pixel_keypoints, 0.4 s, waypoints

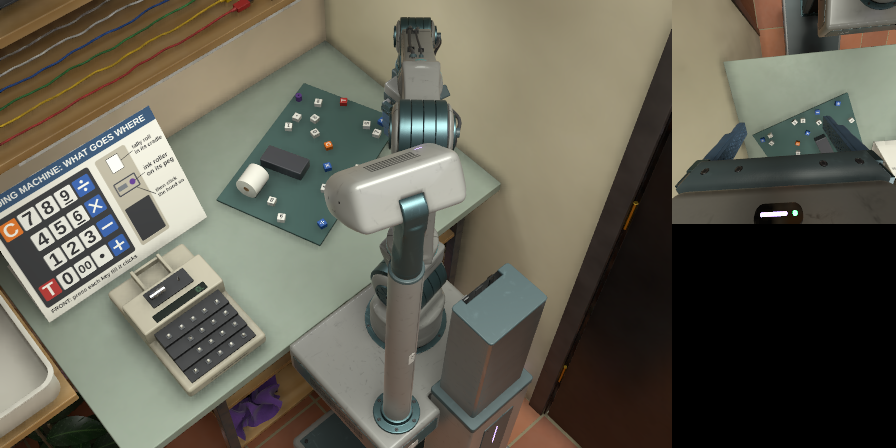R 154 -224 1826, 3 57 82, -76 54 -35, 110. Base. Camera 1674, -3 -57 -82

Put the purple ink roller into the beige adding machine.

R537266562540288566512345559
